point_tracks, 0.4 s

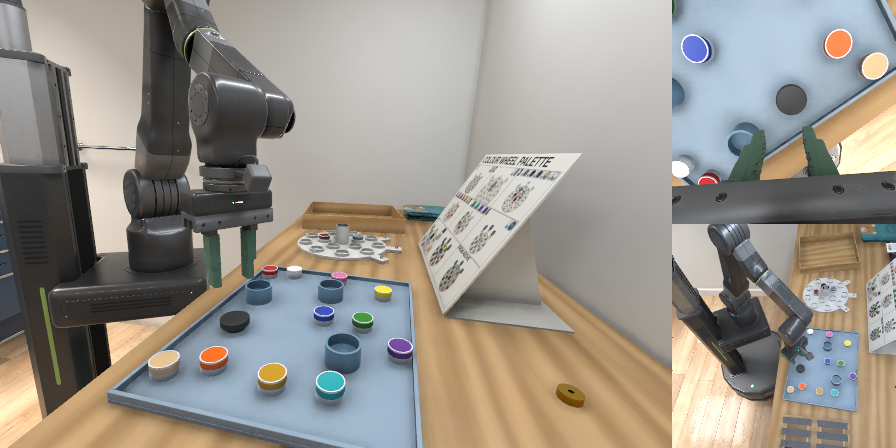R -149 71 441, -4 97 23, -70 14 -70, 39. Camera 249, 5 -97 -22
0: (227.7, 188.9, 0.414)
1: (249.4, 267.4, 0.462)
2: (210.9, 277.6, 0.421)

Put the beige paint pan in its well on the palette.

0: (170.6, 211.8, 0.324)
1: (204.0, 306.7, 0.371)
2: (149.6, 324.4, 0.329)
